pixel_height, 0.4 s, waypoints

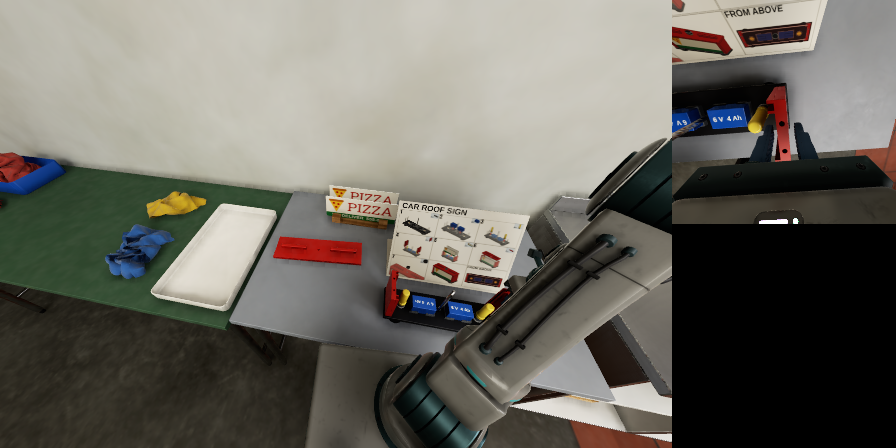R 515 641 274, 0 100 0, 98 0 -19, 29. Base. Camera 782, 0 73 68, 100 0 0

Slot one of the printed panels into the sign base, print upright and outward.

R528272276500468500500 B500500500
